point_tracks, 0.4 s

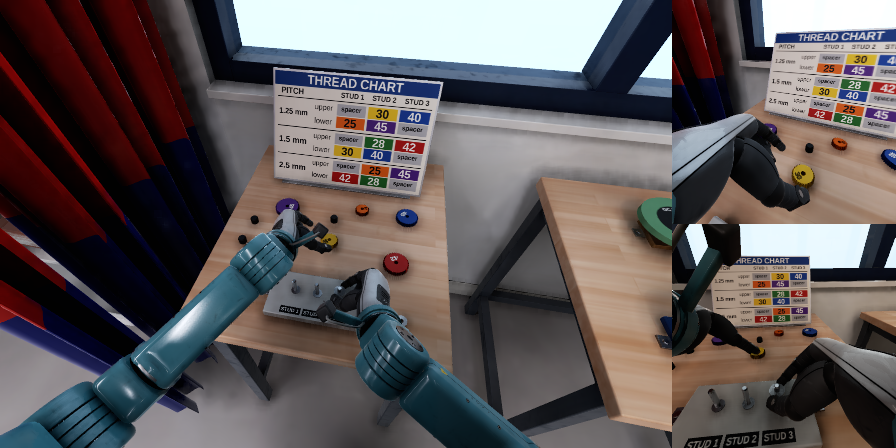R 12 125 593, -54 20 82, 57 -63 53, 9, tips 16 29 124, 15 61 126, 7 44 66. L -40 22 666, 56 23 79, 51 66 -55, 41, tips 15 -8 124, 15 -85 125, 6 -44 74. Base. Head -4 50. Camera 1331, 0 -64 -77
0: (384.0, 287.5, 0.495)
1: (336.9, 295.7, 0.585)
2: (345.4, 284.2, 0.601)
3: (0.016, 0.029, 0.124)
4: (0.015, 0.061, 0.126)
5: (0.007, 0.044, 0.066)
10: (275.2, 220.2, 0.570)
11: (323.1, 243.8, 0.649)
12: (309.1, 224.0, 0.683)
13: (0.015, -0.008, 0.124)
14: (0.015, -0.085, 0.125)
15: (0.006, -0.044, 0.074)
base: (0.000, 0.000, 0.000)
head: (-0.069, 0.872)

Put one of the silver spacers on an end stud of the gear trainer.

0: (383.2, 290.5, 0.503)
1: (338.2, 296.4, 0.595)
2: (344.1, 288.5, 0.606)
3: (0.016, 0.034, 0.123)
4: (0.016, 0.056, 0.124)
10: (275.2, 220.3, 0.571)
11: (323.1, 243.9, 0.649)
12: (309.2, 224.1, 0.683)
13: (0.015, -0.009, 0.124)
14: (0.015, -0.086, 0.125)
